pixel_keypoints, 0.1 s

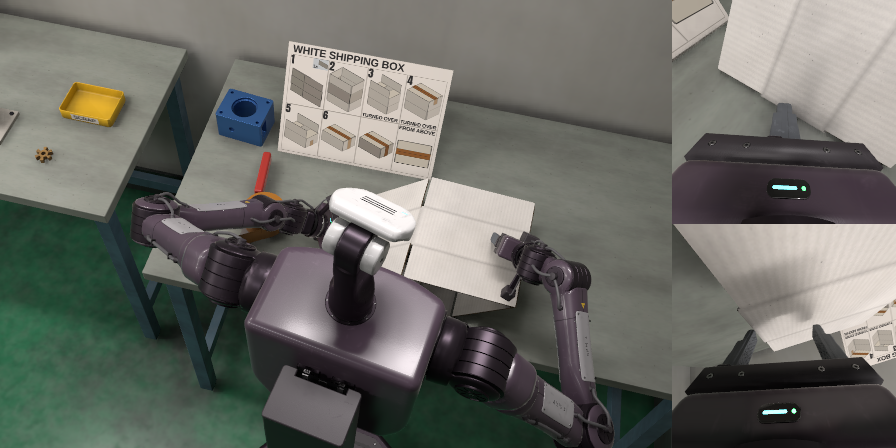R 405 49 1752, 0 -16 99, -92 -38 -6, 81. L 56 25 1924, 78 19 60, 21 82 -53, 0. Base. Camera 1639, 3 -55 -84

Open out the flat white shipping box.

R674532493679529494643505493 L486502500525522498522508501
